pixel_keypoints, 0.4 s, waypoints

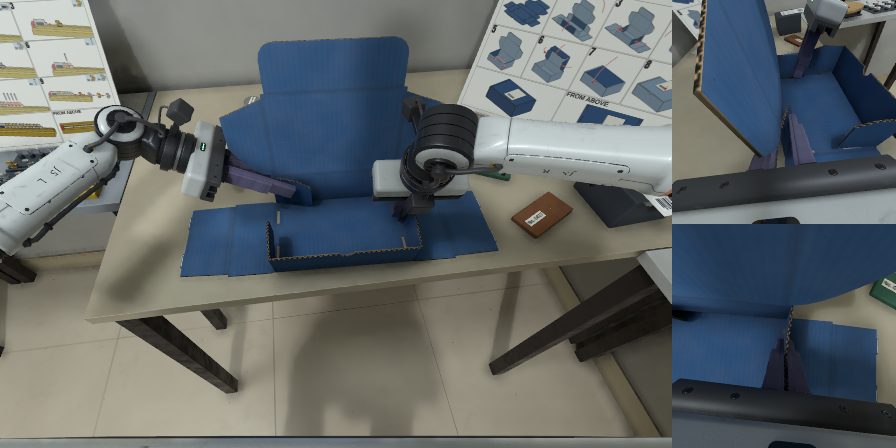R 116 -28 610, -1 25 97, 100 -3 2, 2. L -88 -71 596, 85 23 47, 11 80 -59, 17. Base. Head 0 54. Camera 1297, 0 -59 -81

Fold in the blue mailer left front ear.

R577442506557478504566478504 L383408502451449505450429500 B500500500 E499500
